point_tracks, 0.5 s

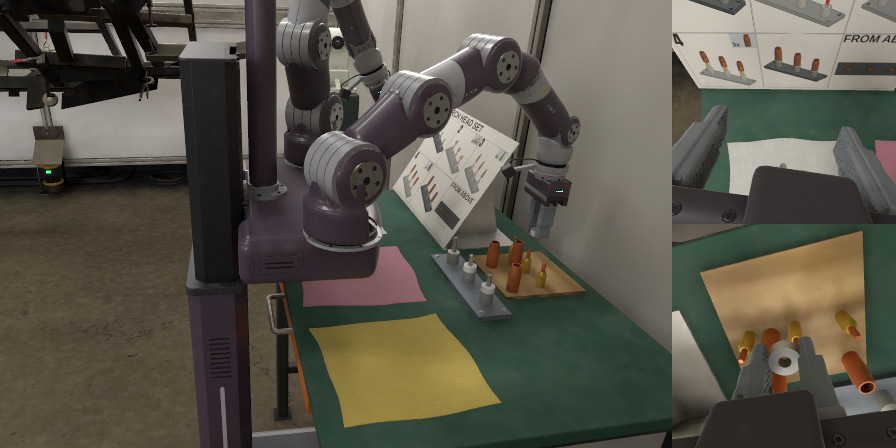R 442 12 1198, -4 91 41, 16 41 -90, 26. L 152 -260 1412, 42 78 47, 4 50 -87, 94. Base. Camera 1414, 4 -91 -41
0: (547.9, 176.4, 1.149)
1: (532.1, 223.9, 1.219)
2: (542.4, 232.8, 1.178)
10: (376.0, 80.4, 1.356)
11: (397.3, 130.0, 1.363)
12: (391.2, 115.1, 1.462)
base: (0.000, 0.000, 0.000)

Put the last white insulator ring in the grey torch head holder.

0: (501.5, 173.0, 1.154)
1: (488.4, 221.0, 1.222)
2: (496.4, 229.0, 1.184)
10: (375.8, 80.4, 1.356)
11: (397.1, 129.9, 1.363)
12: (391.1, 115.0, 1.462)
